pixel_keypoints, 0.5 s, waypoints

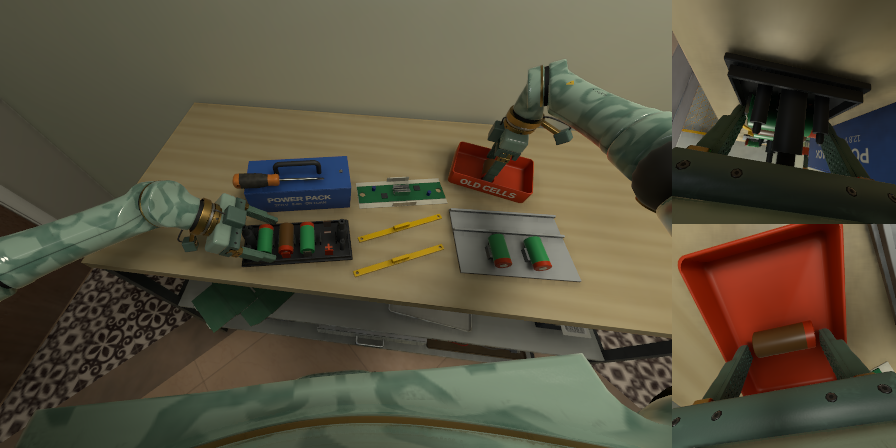R 401 -151 671, 0 53 85, -40 78 -49, 79. L -143 31 564, 73 31 61, -7 -85 52, 82. Base. Camera 522, 0 -54 -84

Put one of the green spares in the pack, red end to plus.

R690345432661389445658429440 L382501527436500524433556529 B500500500
